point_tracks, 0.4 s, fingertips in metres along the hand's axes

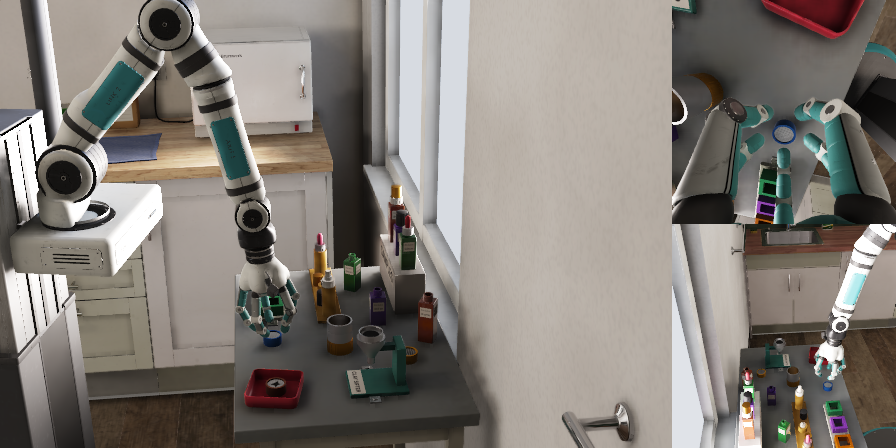R -135 208 1890, 13 92 37, -77 -14 62, 53, tips 0 -34 147, 33 -11 147, 20 28 147, -20 27 147, -33 -11 147. Camera 968, -2 -93 -38
0: (262.2, 270.3, 1.846)
1: (283.7, 325.3, 1.867)
2: (258.6, 318.2, 1.912)
3 thumb: (0.000, -0.034, 0.147)
4 index: (0.033, -0.011, 0.147)
5 middle: (0.020, 0.028, 0.147)
6 ring: (-0.020, 0.027, 0.147)
7 little: (-0.033, -0.011, 0.147)

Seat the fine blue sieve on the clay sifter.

0: (268.0, 266.6, 1.879)
1: (283.3, 322.3, 1.903)
2: (258.3, 312.8, 1.945)
5 middle: (0.021, 0.028, 0.147)
6 ring: (-0.020, 0.028, 0.147)
7 little: (-0.032, -0.011, 0.147)
